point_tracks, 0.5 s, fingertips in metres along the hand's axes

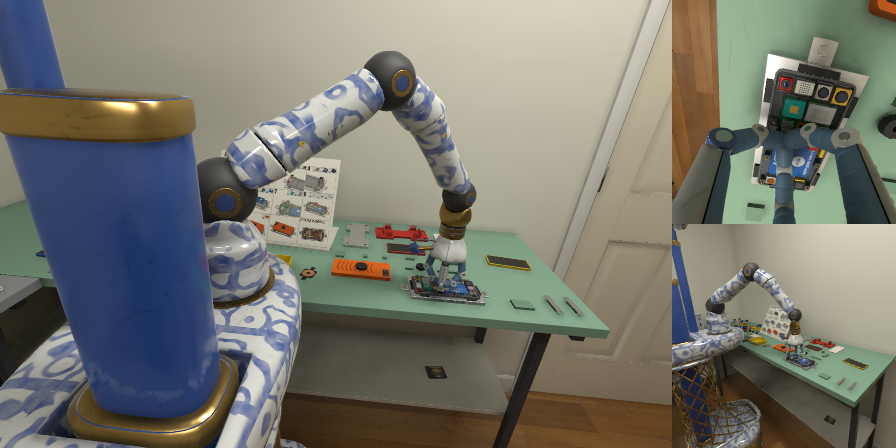R 274 164 861, -4 92 39, 39 -34 85, 0, tips 0 -7 133, 7 4 132, -6 4 133. Base. Camera 504, 5 -92 -40
0: (448.3, 244.8, 0.814)
1: (440.0, 288.0, 0.852)
2: (440.9, 284.1, 0.869)
3 thumb: (0.000, -0.007, 0.133)
4 index: (0.007, 0.004, 0.132)
5 middle: (-0.006, 0.004, 0.133)
base: (0.000, 0.000, 0.000)

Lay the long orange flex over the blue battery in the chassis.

0: (450.1, 236.2, 0.805)
1: (441.6, 280.3, 0.843)
2: (442.5, 276.5, 0.860)
3 thumb: (0.000, -0.009, 0.131)
4 index: (0.006, 0.003, 0.131)
5 middle: (-0.005, 0.004, 0.131)
